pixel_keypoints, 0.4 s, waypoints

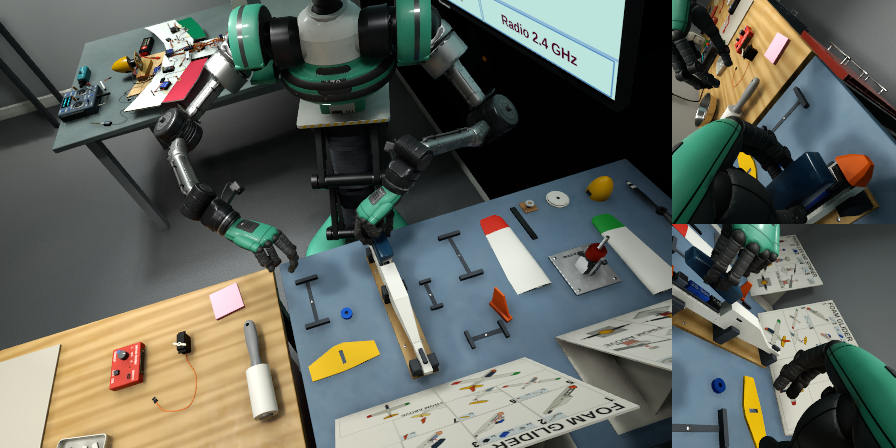R -122 92 833, 37 82 43, 86 -12 -50, 44, tips 15 17 124, 24 77 125, 6 77 125, -10 40 66, -21 39 59. L 99 27 896, 22 77 60, 95 -31 5, 29, tips 15 -24 124, 24 -68 125, 6 -67 125, -10 -43 56, -22 -42 51. Base. Camera 861, -14 -59 -79

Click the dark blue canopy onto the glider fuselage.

R420494500432562502457559498t500500500m500500500r500500500l500500501 L532457504547515503534521504t500493498i499503499m500504499r500500501l500500501 B500500500
